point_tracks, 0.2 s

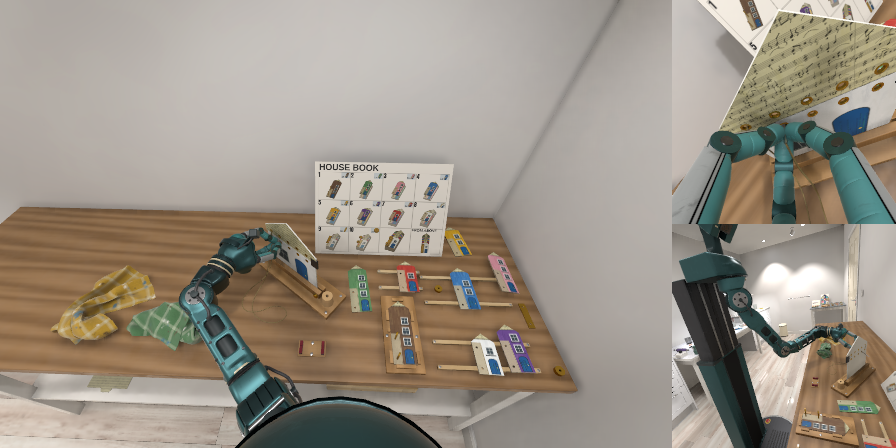R -172 56 774, 55 -16 82, 18 98 7, 0, tips 0 -8 151, 8 5 153, -4 2 151. Base. Camera 755, 0 -69 -72
0: (235.9, 254.1, 0.676)
1: (271.9, 239.6, 0.773)
2: (273.3, 246.8, 0.775)
3: (0.000, -0.008, 0.151)
4: (0.008, 0.005, 0.153)
5: (-0.004, 0.002, 0.151)
base: (0.000, 0.000, 0.000)

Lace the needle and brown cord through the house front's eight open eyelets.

0: (237.4, 249.8, 0.676)
1: (273.1, 238.7, 0.776)
2: (273.9, 245.9, 0.777)
3: (0.000, 0.001, 0.146)
4: (-0.001, 0.000, 0.149)
5: (0.001, 0.000, 0.148)
